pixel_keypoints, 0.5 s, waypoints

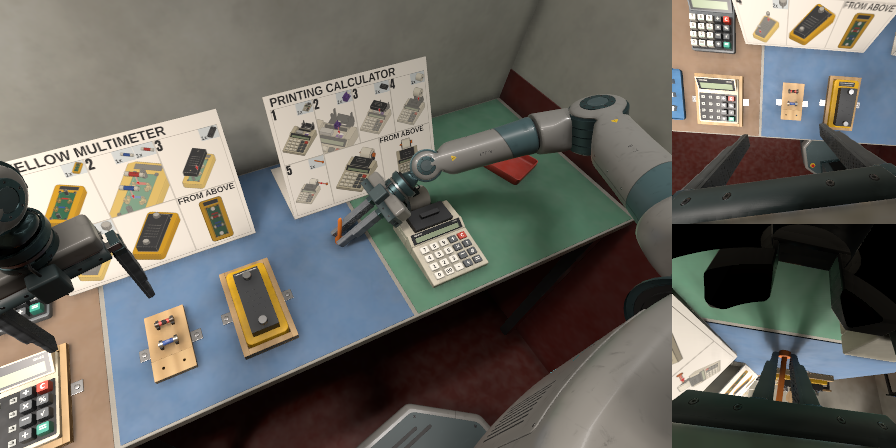R 10 31 945, -74 63 24, 44 72 -53, 20. L -342 130 570, -1 60 80, 80 -47 37, 128. Base. Camera 792, 1 -60 -80

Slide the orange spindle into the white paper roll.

R557450486516495481520504493 L218570500314592500210677500 B500500500
